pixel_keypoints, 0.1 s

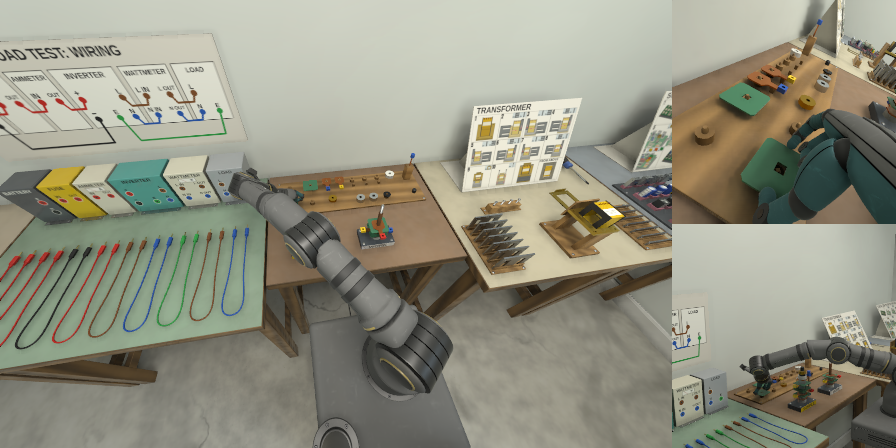R -166 -81 812, -6 26 96, 99 -12 10, 32, tips 13 9 93, 13 69 93, 5 38 53. Base. Head -10 52. Camera 613, 0 -61 -79

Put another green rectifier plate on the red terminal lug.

R450439468449462473461459472t500506499i501495499m500500500 B500500500
